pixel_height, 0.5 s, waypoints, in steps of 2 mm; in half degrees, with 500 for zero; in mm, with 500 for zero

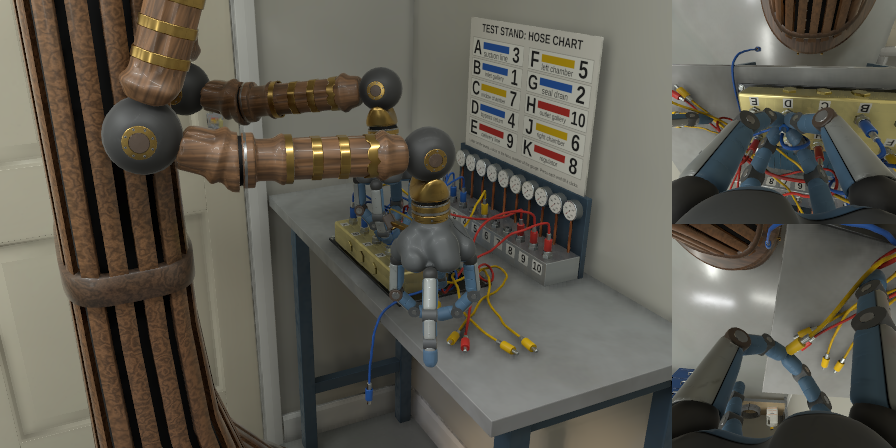R 150 585 1009, 7 100 -2, 98 -7 -20, 0, tips 0 -8 162, 129 0 171, 0 9 162, -115 0 177. L 93 545 1279, 5 99 -15, -92 10 37, 8, tips 0 14 177, 12 1 178, 0 -14 178, -15 0 178. Camera 1485, -1 38 93, 100 3 0

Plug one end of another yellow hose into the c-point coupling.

R435318450500500500500t500516485i501500499m500474475r499500500 L389236466500500500492t500475482i458499466m501541467r540500468
